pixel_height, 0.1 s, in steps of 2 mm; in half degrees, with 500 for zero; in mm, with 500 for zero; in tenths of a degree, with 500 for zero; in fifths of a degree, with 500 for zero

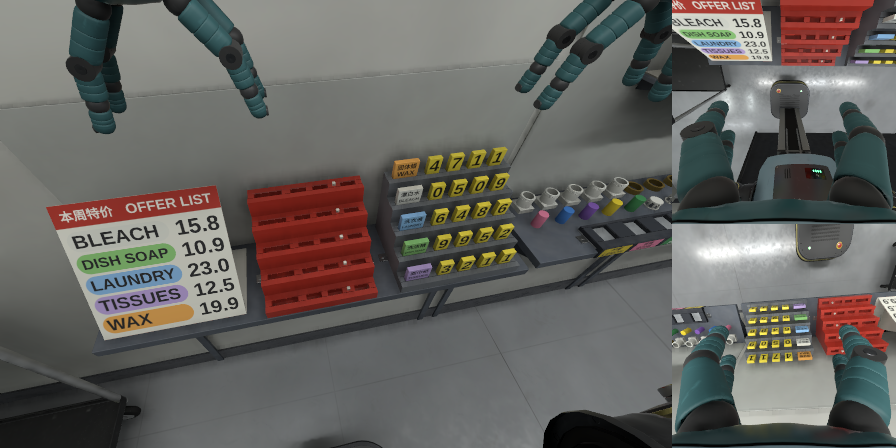R 279 140 324, 0 100 2, -99 0 -14, 112, tips 19 -66 131, 19 66 131, -19 66 131, -19 -66 131. L -140 131 266, 0 100 0, 98 0 20, 112, tips 19 66 131, 19 -66 131, -19 -66 131, -19 66 131. Base. Head -11 49. Camera 1450, 0 75 66, 100 0 0

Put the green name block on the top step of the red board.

R613127628504514502500i500500500m500500500r500500500 L185100660500500500500 B500500500 E500499
